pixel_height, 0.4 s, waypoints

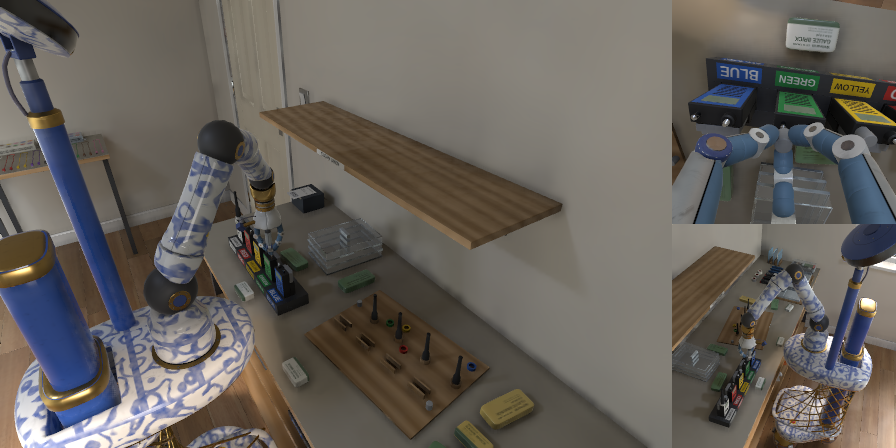R -226 747 1103, 0 100 0, -15 0 99, 10, tips 0 -14 146, 11 6 146, -11 6 146. Base. Camera 915, -1 51 86, 100 2 0

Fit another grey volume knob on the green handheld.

R270249161500500500490t500512494i485491491m514491491 B500500500
